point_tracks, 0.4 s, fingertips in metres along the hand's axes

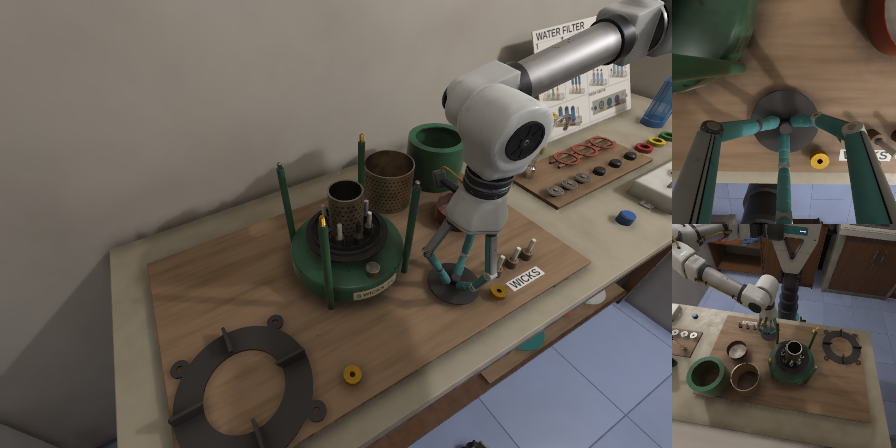R 211 97 588, 5 73 69, 100 -2 -4, 15, tips 0 -13 199, 13 8 200, -11 7 200. Camera 1322, -5 -72 -69
0: (469.4, 229.6, 0.505)
1: (443.8, 277.8, 0.588)
2: (463.6, 277.5, 0.587)
3 thumb: (0.000, -0.013, 0.199)
4 index: (0.013, 0.008, 0.200)
5 middle: (-0.011, 0.007, 0.200)

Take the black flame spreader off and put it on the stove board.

0: (474.0, 215.2, 0.485)
1: (444.1, 267.3, 0.568)
2: (470.1, 266.7, 0.567)
3 thumb: (0.000, -0.019, 0.199)
4 index: (0.019, 0.011, 0.199)
5 middle: (-0.017, 0.010, 0.199)
